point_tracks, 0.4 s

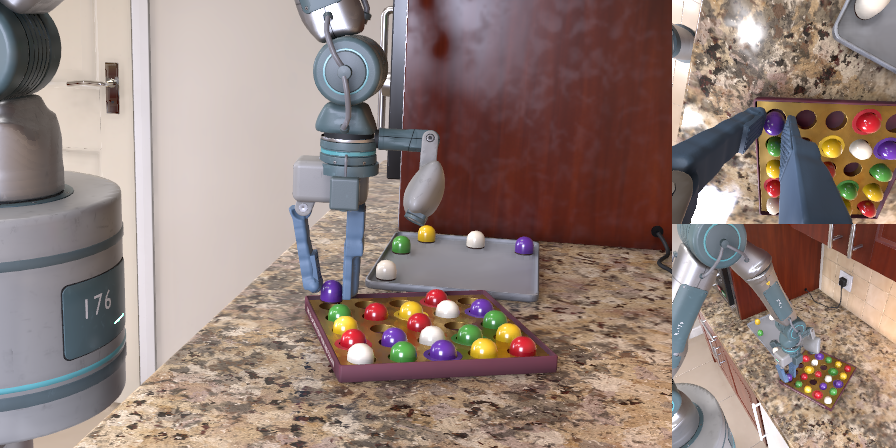R 8 72 1099, -4 97 23, 100 5 -7, 24. Camera 361, 2 -97 -23
0: (346.1, 183.2, 1.071)
1: (323.2, 283.9, 1.100)
2: (361.0, 286.1, 1.097)

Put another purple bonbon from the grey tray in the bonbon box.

0: (345.4, 193.1, 1.074)
1: (320.7, 293.2, 1.103)
2: (363.5, 295.5, 1.100)
